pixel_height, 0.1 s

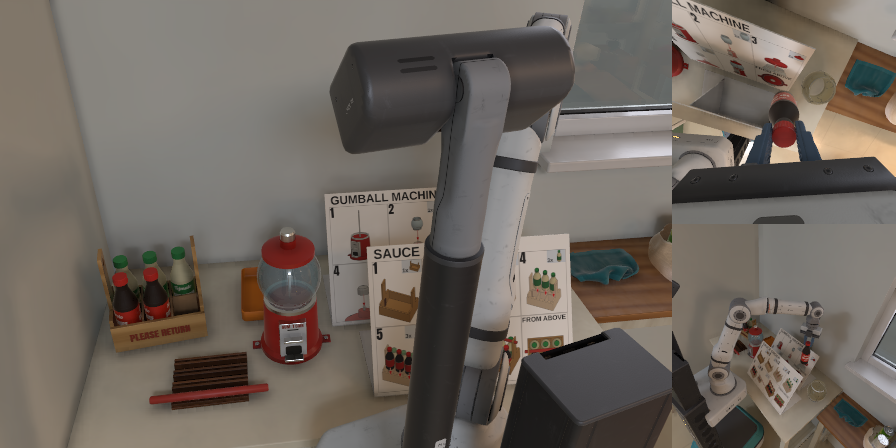R 387 521 1101, 0 100 0, 85 0 53, 28. Base. Camera 943, 1 54 84, 100 -1 0

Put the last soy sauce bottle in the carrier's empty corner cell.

R495142425500516500472 B500500500
